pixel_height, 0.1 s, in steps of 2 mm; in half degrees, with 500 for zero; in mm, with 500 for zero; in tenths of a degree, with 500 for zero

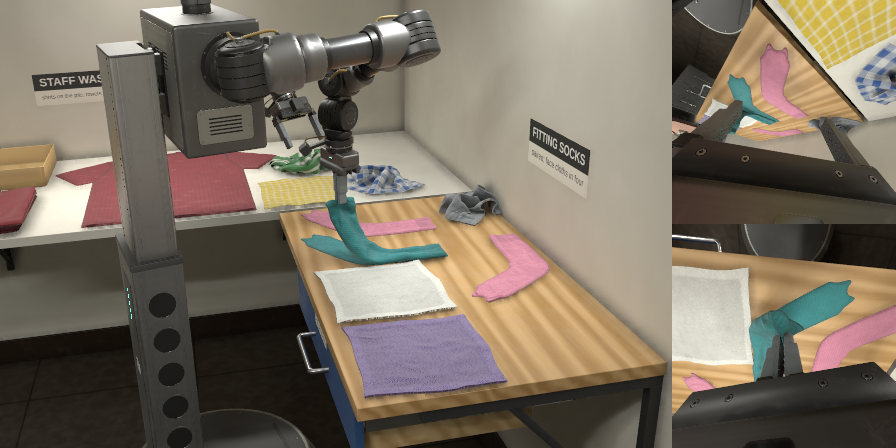R -10 650 1813, 0 100 -1, -49 1 87, 4. L -110 603 2182, 39 82 -42, 73 0 69, 110. Base. Camera 1608, -1 37 93, 100 3 0

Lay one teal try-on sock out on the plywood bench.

R336199472500498500502 L304139503
